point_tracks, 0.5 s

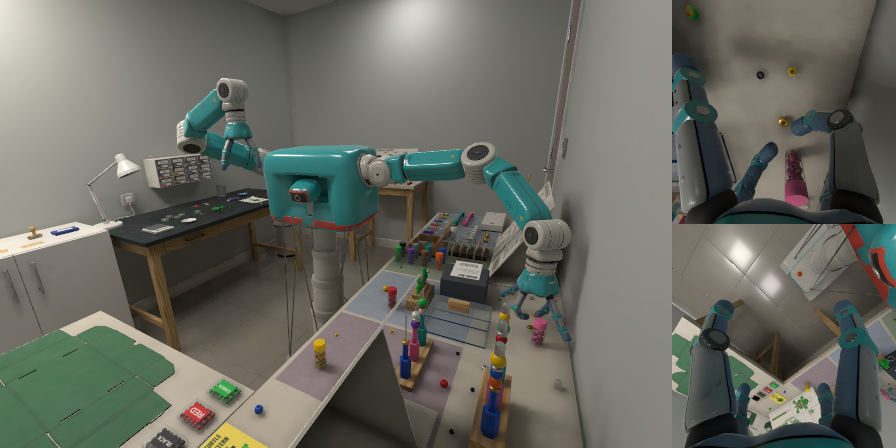R -296 -191 1000, 5 95 30, 85 12 -51, 126, tips 0 -73 123, 72 0 123, 0 72 123, -72 0 123. L 478 228 770, 3 96 29, 97 -10 23, 24, tips 0 19 111, 97 0 108, 0 -18 111, -90 0 114. Base. Camera 496, -5 -95 -29
0: (236.2, 123.2, 0.965)
1: (225.9, 162.4, 1.038)
2: (258.1, 163.3, 0.962)
3: (0.000, -0.073, 0.123)
4: (0.072, 0.000, 0.123)
5: (0.000, 0.072, 0.123)
6: (-0.072, 0.000, 0.123)
10: (538.4, 271.8, 0.735)
11: (538.2, 315.1, 0.775)
12: (523.4, 318.1, 0.765)
13: (0.000, 0.019, 0.111)
14: (0.097, 0.000, 0.108)
15: (0.000, -0.018, 0.111)
16: (-0.090, 0.000, 0.114)
base: (0.000, 0.000, 0.000)

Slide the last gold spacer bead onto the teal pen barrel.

0: (236.1, 123.2, 0.964)
1: (225.9, 162.4, 1.037)
2: (258.1, 163.3, 0.962)
10: (536.5, 282.2, 0.744)
11: (536.4, 324.5, 0.784)
12: (521.7, 327.6, 0.774)
15: (0.000, -0.019, 0.111)
16: (-0.094, 0.000, 0.110)
